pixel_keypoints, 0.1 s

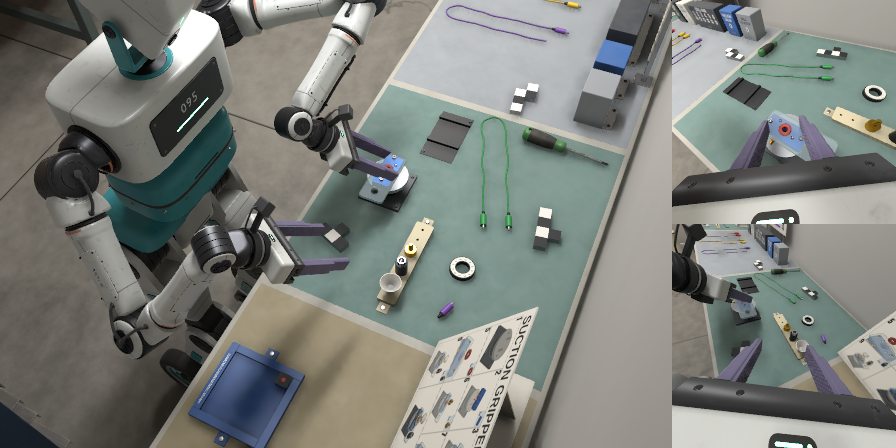R -14 42 1276, 70 1 71, 52 68 -52, 80. L 112 -132 1498, 76 25 61, 20 79 -58, 56. Base. Camera 1243, -6 -57 -82

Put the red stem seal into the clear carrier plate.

L509380497554426497546388497 B500500500
